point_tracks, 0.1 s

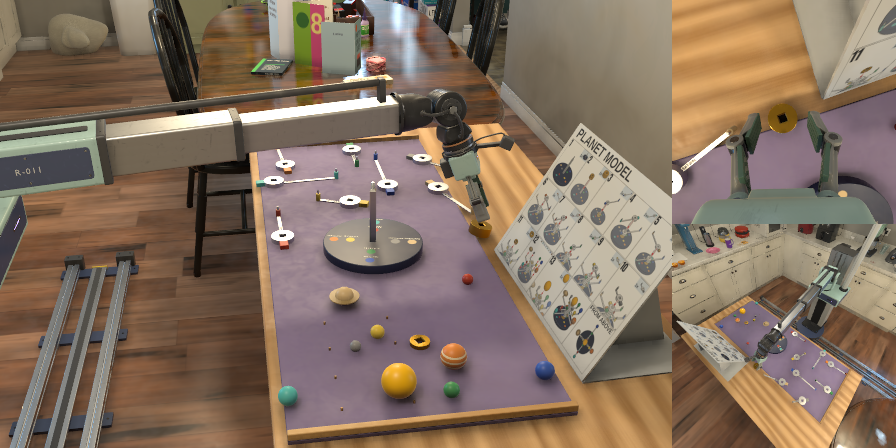R 300 -31 1671, 38 87 32, -14 40 -91, 60. Camera 819, -2 -88 -47
0: (461.8, 155.6, 1.633)
1: (480.7, 200.6, 1.707)
2: (481.4, 215.4, 1.635)

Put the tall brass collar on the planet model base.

0: (461.7, 167.6, 1.643)
1: (480.2, 212.4, 1.715)
2: (480.8, 226.2, 1.650)
